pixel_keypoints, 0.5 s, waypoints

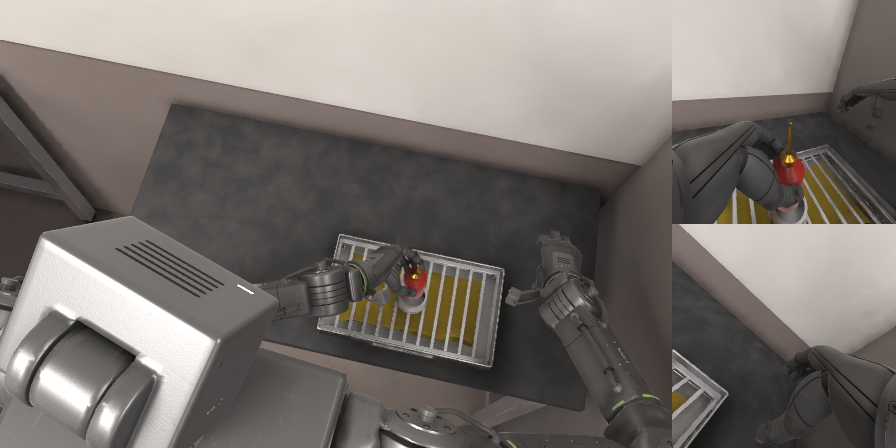R 358 71 1143, 2 23 97, 23 -95 22, 66, tips 13 0 104, 18 79 105, 3 79 105, -11 79 103, -23 80 90. L 137 94 1127, 67 45 59, -27 89 -37, 33, tips 12 -15 104, 17 -61 105, 3 -61 105, -11 -56 102, -23 -56 92. Base. Camera 1199, 1 -38 -92

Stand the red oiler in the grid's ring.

R730539500703594500712520500t500499500i500501500m500500500r500500500l500499500 L536543497577603499583573494t500479495i500512497m500507498r500503499l500499500 B501500500
